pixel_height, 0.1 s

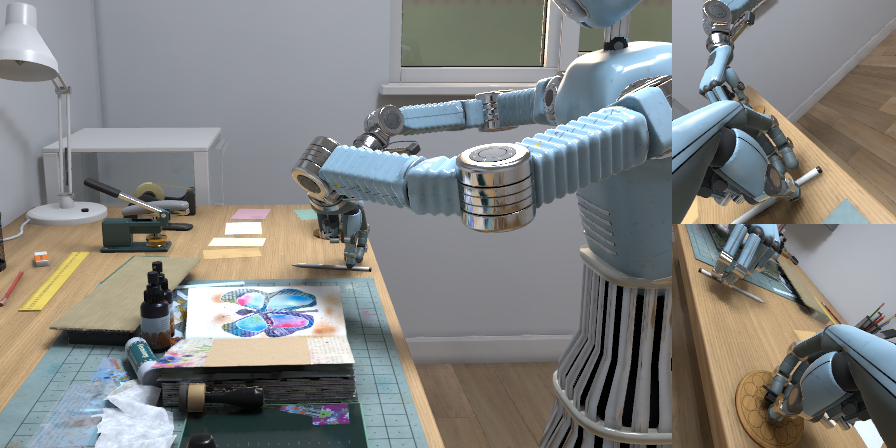R 8 379 1550, 0 100 0, -67 0 -74, 5, tips 17 75 126, 25 96 127, 7 97 127, -9 64 58, -22 62 51. L 29 380 1300, 4 100 -1, -17 0 -99, 16, tips 16 -72 126, 26 -105 126, 7 -105 127, -10 -65 59, -22 -62 53. Camera 406, 0 24 97, 100 0 0

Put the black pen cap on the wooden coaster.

R338222022500500500495t502514495i499491497m499492497r500500500l501500500 L351248039500500499503t500501502i500497500m500497500r501501508l501501505
